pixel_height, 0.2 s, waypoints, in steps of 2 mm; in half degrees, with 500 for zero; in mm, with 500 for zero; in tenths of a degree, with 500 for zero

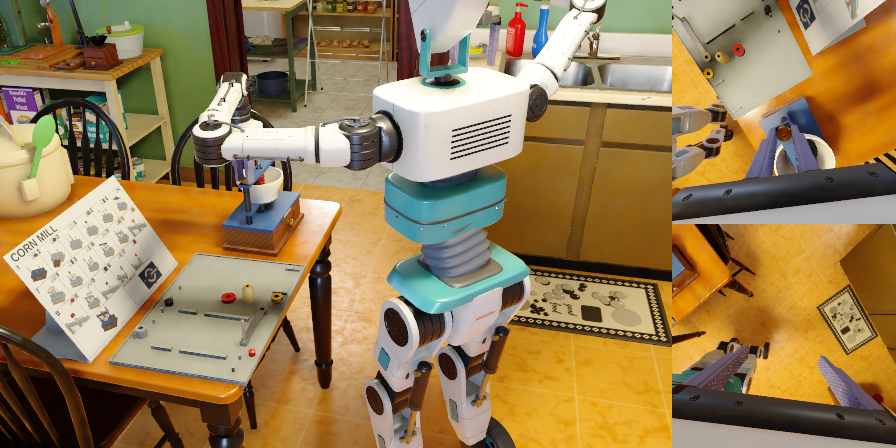R 383 517 1841, 0 100 0, 86 0 51, 128. L -270 737 1587, 0 100 0, -82 0 57, 27. Base. Camera 1732, -1 49 87, 100 3 0

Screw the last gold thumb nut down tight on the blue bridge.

R472065608 L244177497500548500473 B500500500
